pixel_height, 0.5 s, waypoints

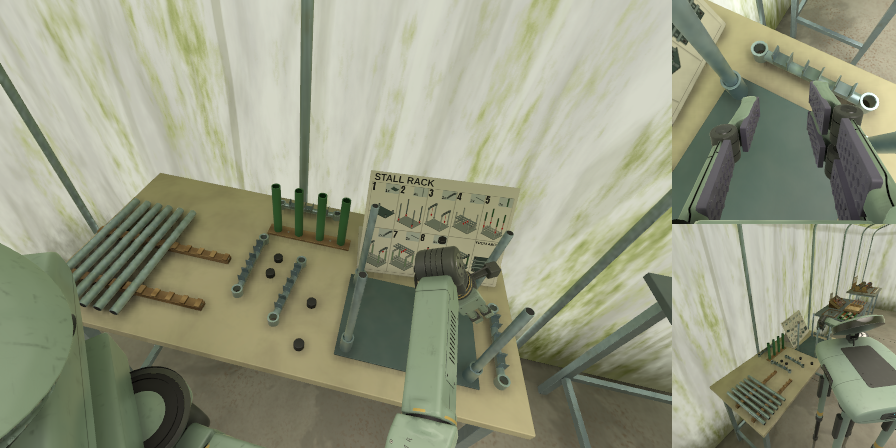R 373 622 403, 62 76 19, 27 2 -96, 40. Base. Camera 781, 6 70 72, 100 -9 0

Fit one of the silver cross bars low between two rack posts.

R503328082498556502500 B500500500
